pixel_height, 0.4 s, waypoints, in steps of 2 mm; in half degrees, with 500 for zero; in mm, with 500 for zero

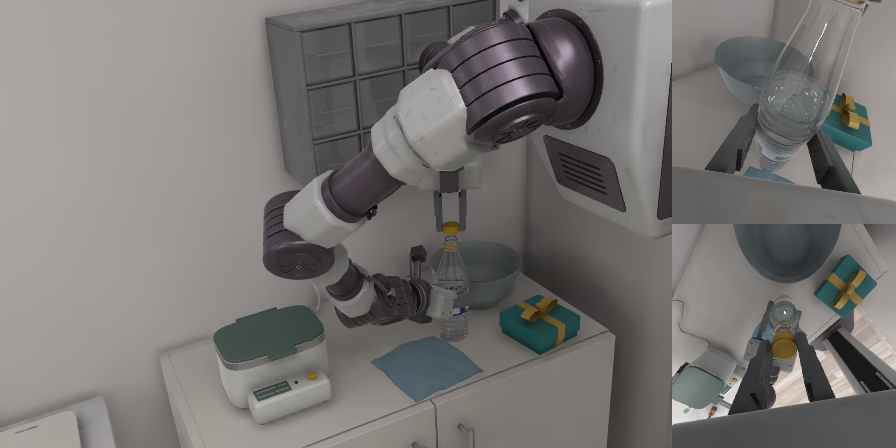R 158 576 1183, 0 100 0, 99 0 -15, 30. L 164 720 1191, 61 40 68, 74 0 -67, 56. Camera 1607, -4 42 91, 100 10 0

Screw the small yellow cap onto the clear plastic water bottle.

R450231512500500500470 L455293444500500500496
